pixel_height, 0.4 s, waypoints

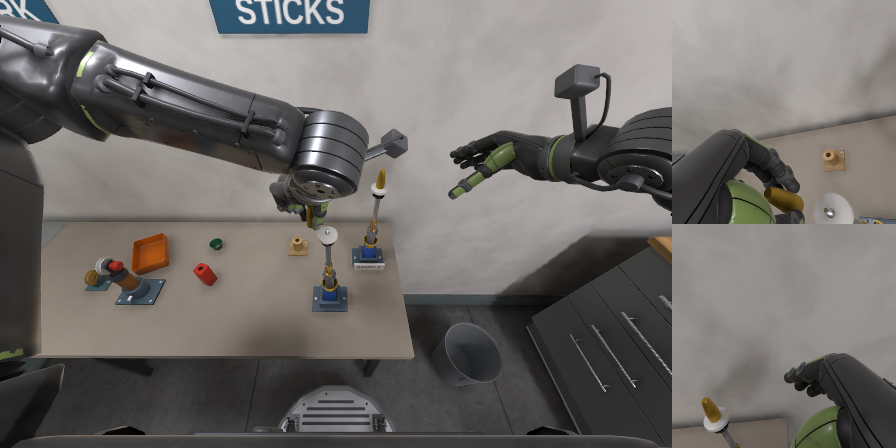R 220 270 360, -63 74 23, 34 0 94, 96, tips 15 -12 123, 21 106 124, 4 106 125, -13 107 122, -28 104 102. L -45 326 298, 1 100 1, 50 0 -86, 12, tips 16 -33 124, 24 -60 126, 7 -60 125, -10 -41 57, -22 -41 52. Base. Head 0 49. Camera 674, 0 75 66, 100 0 0

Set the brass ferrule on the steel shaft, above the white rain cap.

R456172404 L313218348500500500488t499492498i499504498m500505498r500500500l500500500 B500500500 E500500
